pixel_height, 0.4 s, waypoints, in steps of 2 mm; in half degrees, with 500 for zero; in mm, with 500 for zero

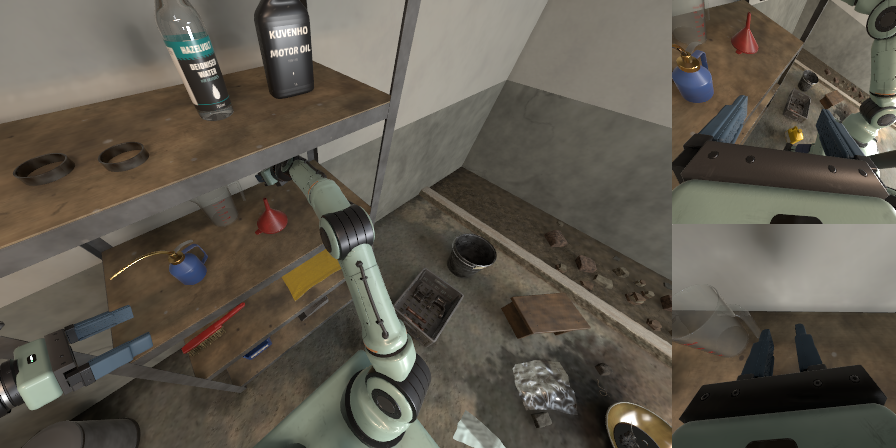R -261 515 647, -65 55 52, 63 0 78, 31. L -375 441 113, 58 46 67, 81 -23 -54, 94. Camera 1612, 0 78 63, 100 0 0

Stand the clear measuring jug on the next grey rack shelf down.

R244184546492513491500 L131327586
